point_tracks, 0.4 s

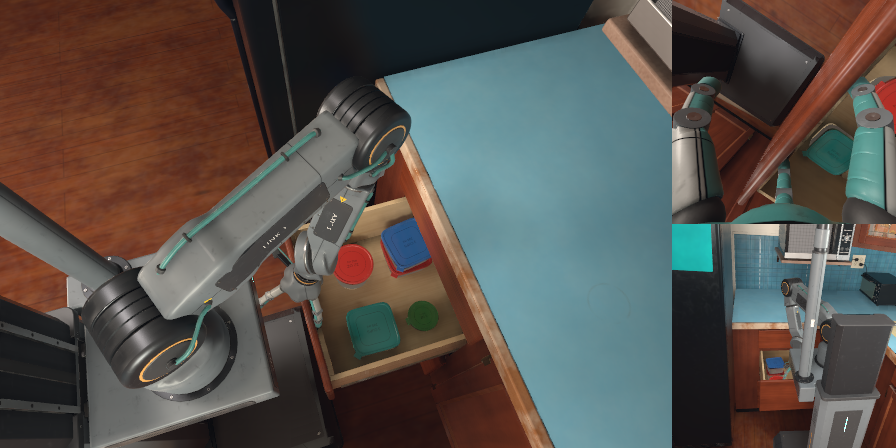R -101 177 1045, -26 49 83, 92 -13 36, 142, tips 0 -82 147, 71 41 147, -72 42 146. Camera 1242, -2 -43 -90
0: (302.7, 277.7, 0.945)
1: (259.6, 303.2, 1.015)
2: (324.3, 290.5, 1.074)
3: (0.000, -0.082, 0.147)
4: (0.071, 0.041, 0.147)
5: (-0.072, 0.042, 0.146)

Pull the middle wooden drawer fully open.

0: (277.5, 286.0, 0.940)
1: (226.0, 310.7, 0.985)
2: (290.3, 301.9, 1.072)
4: (0.070, 0.036, 0.148)
5: (-0.069, 0.036, 0.148)
